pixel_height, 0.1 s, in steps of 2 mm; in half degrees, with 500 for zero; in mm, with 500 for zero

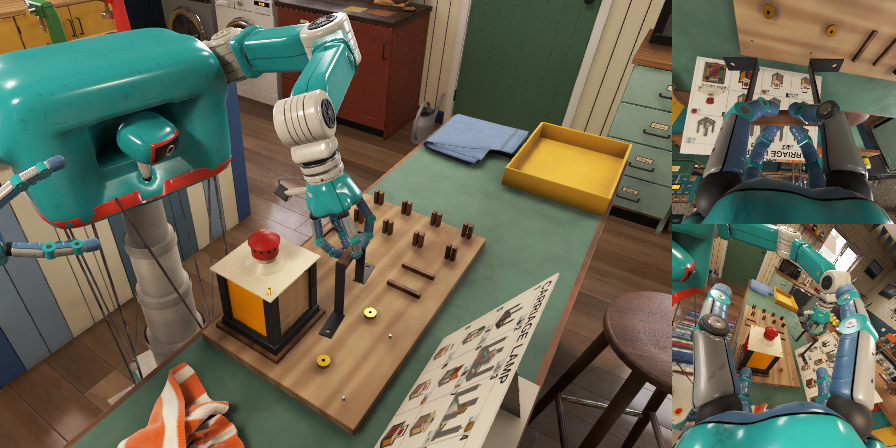R -340 355 499, 71 7 70, 66 26 -70, 126, tips 0 -73 123, 72 0 123, 0 72 123, -72 0 123. L 31 481 579, 32 93 -16, -31 27 91, 21, tips 0 16 122, 16 0 122, 0 -18 122, -19 0 122. Camera 1628, 1 60 80, 100 -2 0

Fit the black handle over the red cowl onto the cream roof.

R063207637500500500500 L326223587501481500485t500481489i471500481m500528482r529500482
